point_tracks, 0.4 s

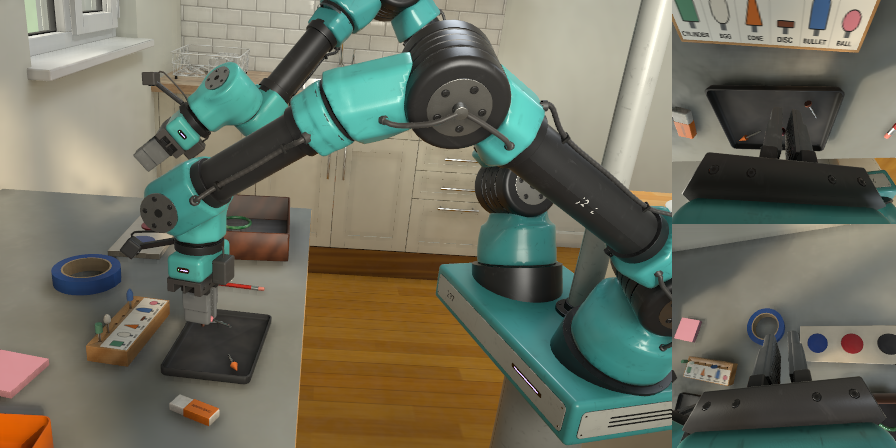R -334 -118 1059, -80 58 12, -13 -37 92, 13. L -201 130 891, -6 94 33, 26 -31 91, 9. Camera 509, 7 -93 -37
0: (199.0, 115.6, 1.044)
1: (144.7, 159.1, 1.044)
2: (147.6, 154.0, 1.074)
10: (198.3, 235.1, 0.851)
11: (204.2, 306.3, 0.904)
12: (195.1, 314.9, 0.878)

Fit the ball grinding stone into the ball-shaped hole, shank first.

0: (199.0, 115.7, 1.044)
1: (144.6, 159.1, 1.044)
2: (147.6, 154.0, 1.074)
10: (210.6, 215.9, 0.865)
11: (192.2, 287.6, 0.905)
12: (185.0, 292.8, 0.880)
